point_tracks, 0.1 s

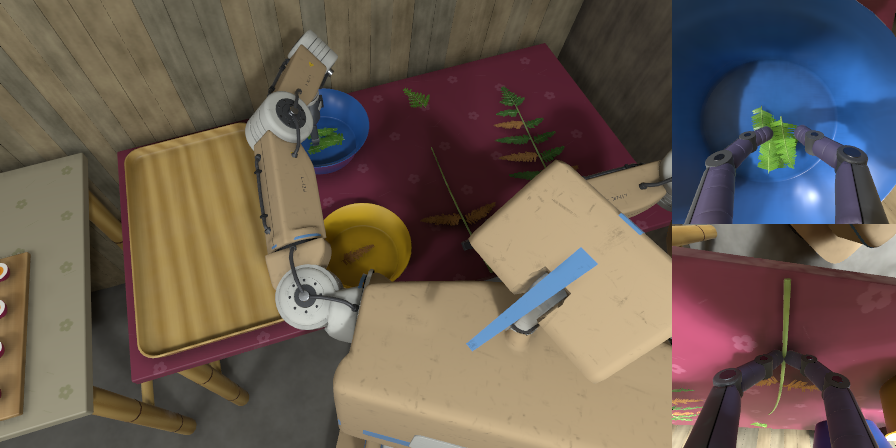R 312 37 1024, -10 10 99, -93 33 -12, 0, tips 0 -8 146, 0 7 146. L -59 -232 1167, 5 37 93, -26 -89 37, 22, tips 0 19 146, 0 -20 147. Base. Camera 949, -6 -48 -88
0: (498.6, 235.8, 0.905)
1: (478.4, 237.9, 1.025)
2: (470.4, 241.0, 1.023)
3: (0.000, -0.008, 0.146)
4: (0.000, 0.007, 0.146)
10: (306.4, 103.1, 1.056)
11: (309.7, 125.2, 1.175)
12: (313.7, 138.8, 1.159)
13: (0.000, 0.019, 0.146)
14: (0.000, -0.020, 0.147)
base: (0.000, 0.000, 0.000)

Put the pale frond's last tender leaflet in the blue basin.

0: (498.5, 235.7, 0.905)
1: (478.3, 237.9, 1.025)
2: (470.3, 240.9, 1.023)
3: (0.000, 0.003, 0.140)
4: (0.000, -0.011, 0.136)
10: (306.6, 103.1, 1.056)
11: (309.6, 124.2, 1.176)
12: (314.1, 139.7, 1.158)
13: (0.000, 0.023, 0.146)
14: (0.000, -0.024, 0.147)
